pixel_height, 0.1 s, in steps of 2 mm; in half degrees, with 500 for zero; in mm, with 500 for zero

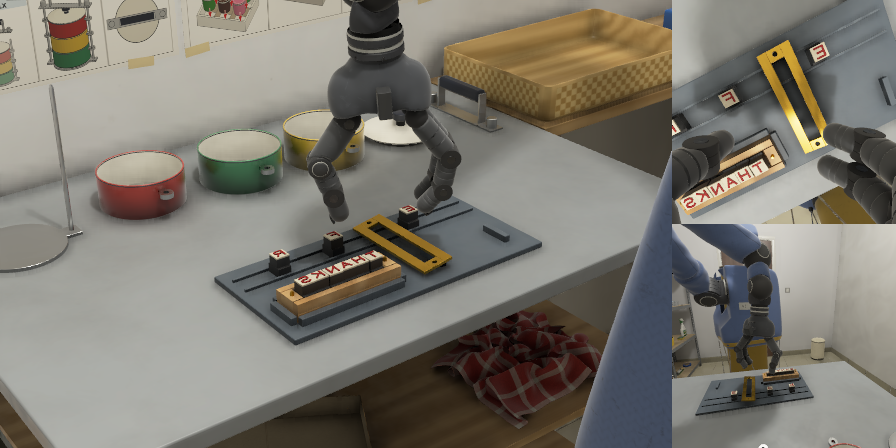R 46 553 1148, 7 100 6, 99 -7 9, 76, tips 0 -56 176, 15 43 174, -15 41 172. Camera 1465, -1 45 89, 100 2 0

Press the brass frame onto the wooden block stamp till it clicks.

R390195456500486498485t500510497i500493488m500494490
